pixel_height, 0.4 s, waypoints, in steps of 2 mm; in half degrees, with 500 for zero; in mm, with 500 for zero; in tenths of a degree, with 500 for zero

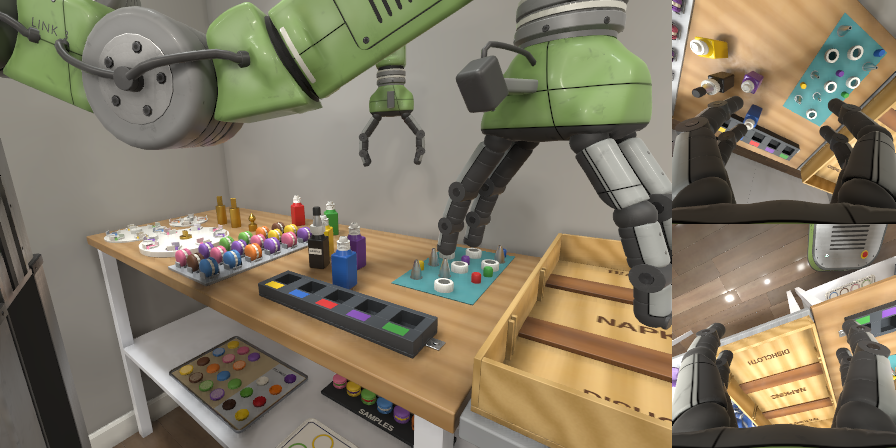R 151 99 248, 0 100 0, -51 0 86, 126, tips 18 -74 147, 18 74 147, -18 74 147, -18 -74 147. L 120 56 768, 1 100 0, 99 -1 -17, 95, tips 18 57 147, 18 -54 147, -18 -54 147, -18 54 147. Base. Camera 1170, -1 25 97, 100 4 0

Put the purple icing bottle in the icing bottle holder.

R539259535500500500500 L363185527499408501481t500489500i500511500m500511500r500489500 B500500500
